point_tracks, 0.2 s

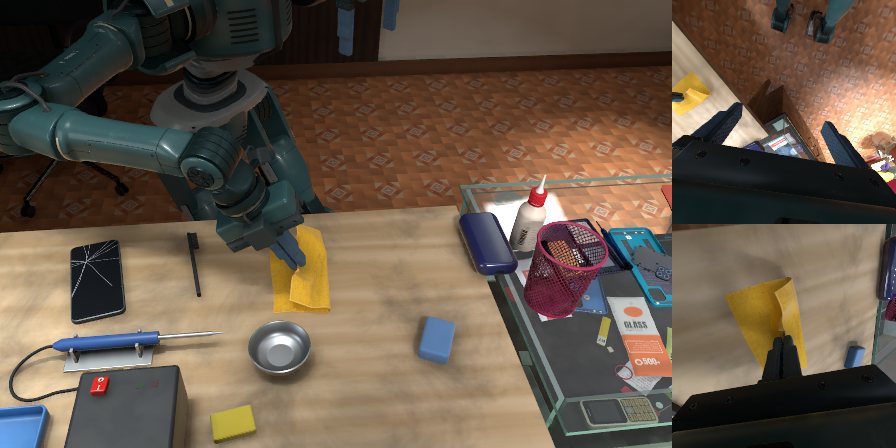R -60 50 844, 45 63 63, 89 -38 -26, 2. L 53 -307 933, -3 73 68, 62 -52 59, 110. Camera 1597, 2 -73 -68
0: (249.3, 203.9, 0.769)
1: (287.8, 260.2, 0.847)
2: (300.8, 254.8, 0.841)
10: (372.7, -45.0, 0.851)
11: (390.2, 20.2, 0.971)
12: (343.0, 46.8, 0.895)

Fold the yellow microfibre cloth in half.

0: (239.6, 209.4, 0.774)
1: (279.6, 264.2, 0.852)
2: (291.4, 259.3, 0.847)
10: (372.9, -44.8, 0.852)
11: (390.4, 20.2, 0.971)
12: (343.2, 46.9, 0.895)
